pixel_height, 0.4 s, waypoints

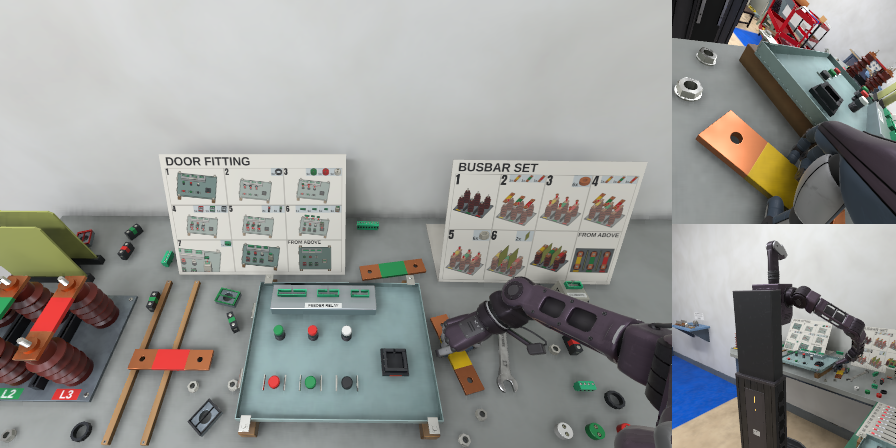R 254 716 256, 0 100 0, -97 0 -24, 22, tips 13 15 91, 14 62 91, 5 37 60, -8 34 54, -18 33 49. Base. Head -9 49. Camera 715, 0 75 66, 100 0 0

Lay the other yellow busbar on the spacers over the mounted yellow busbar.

R454351005500500500485t501516496i502484494m500500496r500500497l500500498 B500500500
